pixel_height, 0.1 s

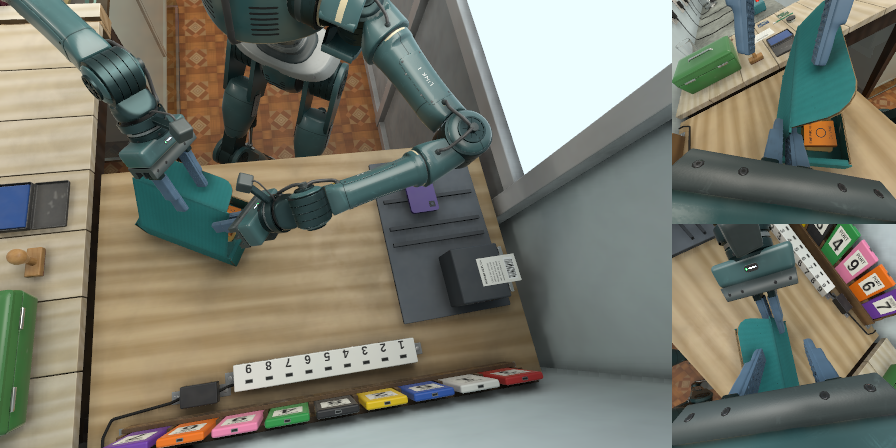R -202 611 254, 30 84 -45, -32 -35 -88, 54. L -161 689 221, -81 59 3, 35 44 83, 6. Base. Camera 836, 8 95 31, 100 -9 0

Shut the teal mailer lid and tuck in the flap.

R197190199501500500501 L222222145492498504494 B500500500
